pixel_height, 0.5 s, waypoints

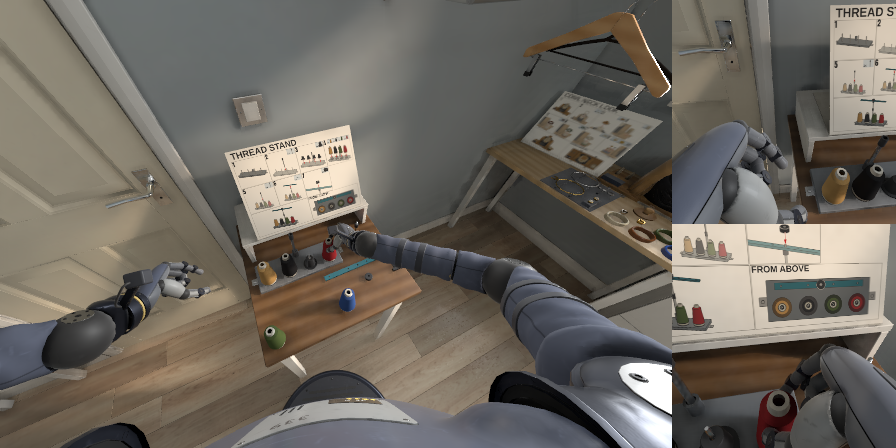R -22 661 454, -54 84 4, 7 0 100, 22, tips 15 20 124, 15 70 125, 6 45 63, -10 42 56, -22 41 51. L -319 495 233, 47 82 34, 59 -1 -81, 27, tips 15 -18 124, 15 -76 125, 6 -43 74, -10 -40 66, -21 -40 59. Base. Camera 766, 0 77 63, 100 0 0

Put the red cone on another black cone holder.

R328240121500500500508t500494500i500506500m500500500r500500500l500500500 L200280271500500500501t500500500i500500500m500500500r500500500l499500499 B500500500
